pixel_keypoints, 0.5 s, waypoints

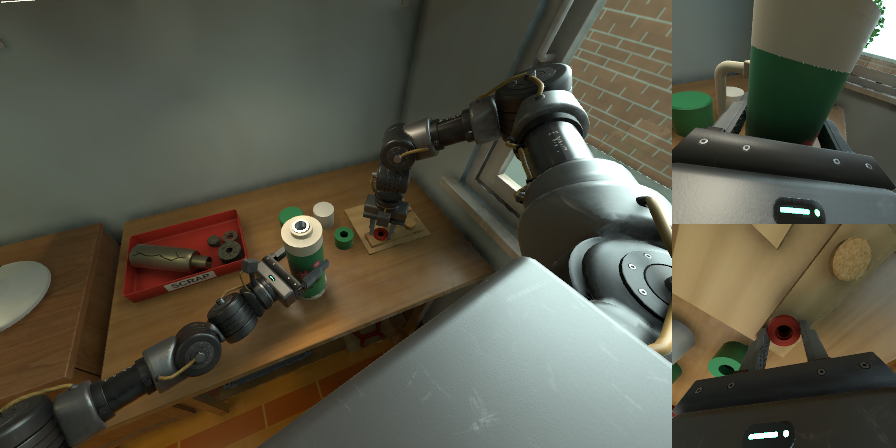R 132 24 794, 0 64 77, 95 23 -19, 43. L -60 69 634, 69 -56 47, 72 52 -45, 82. Base. Camera 657, 0 -65 -76

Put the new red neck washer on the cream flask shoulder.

R522411239506476259529471286 L433593501487560504460527497 B500500500
